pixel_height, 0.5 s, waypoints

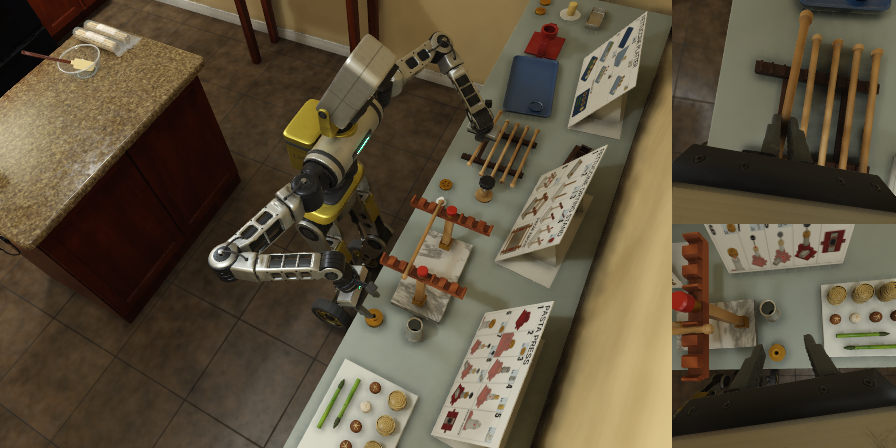R -27 1309 552, 43 89 -15, -33 0 -94, 55. L 427 1502 1298, 24 90 37, 85 0 -53, 10. Base. Camera 1572, -8 84 53, 100 10 0

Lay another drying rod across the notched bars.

R371304263 L475144155501563500490 B500500500
